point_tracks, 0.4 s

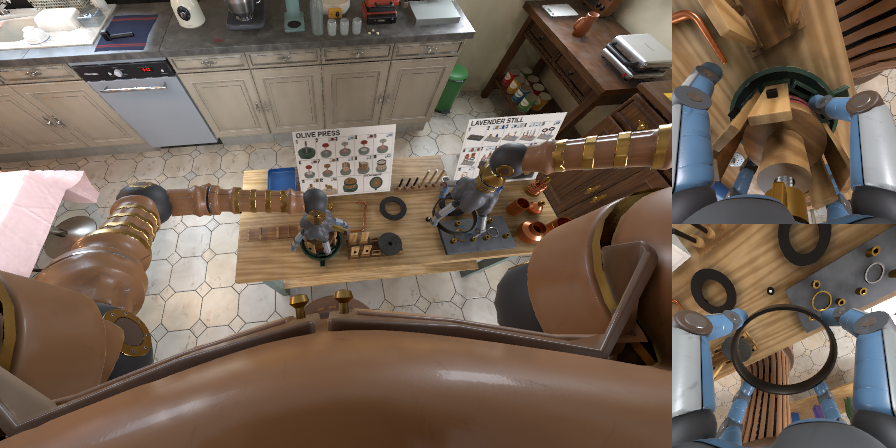R 417 -34 810, 0 42 91, 37 84 -39, 140, tips 0 -79 179, 79 0 179, 0 80 179, -80 0 179. L -64 54 943, 0 42 91, 40 83 -39, 99, tips 0 60 179, 116 0 177, 0 -58 179, -116 0 177. Base. Camera 1742, 0 -42 -91
0: (472.3, 195.2, 0.701)
1: (441.3, 195.2, 0.841)
2: (467.5, 233.0, 0.778)
3: (0.000, -0.079, 0.179)
4: (0.079, 0.000, 0.179)
5: (0.000, 0.080, 0.179)
6: (-0.080, 0.000, 0.179)
10: (317.4, 223.9, 0.834)
11: (325.0, 248.9, 0.920)
12: (314.1, 224.1, 0.966)
13: (0.000, 0.060, 0.179)
14: (0.116, 0.000, 0.177)
15: (0.000, -0.058, 0.179)
16: (-0.116, 0.000, 0.177)
base: (0.000, 0.000, 0.000)

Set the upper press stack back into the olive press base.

0: (472.3, 195.1, 0.700)
1: (442.5, 196.7, 0.837)
2: (466.3, 231.0, 0.780)
3: (-0.001, -0.061, 0.178)
4: (0.045, 0.003, 0.175)
5: (-0.002, 0.043, 0.175)
6: (-0.042, 0.003, 0.174)
10: (317.3, 224.0, 0.834)
11: (325.8, 251.0, 0.916)
12: (313.3, 222.4, 0.970)
13: (0.000, 0.068, 0.179)
14: (0.136, 0.000, 0.166)
15: (0.000, -0.070, 0.179)
16: (-0.140, 0.000, 0.162)
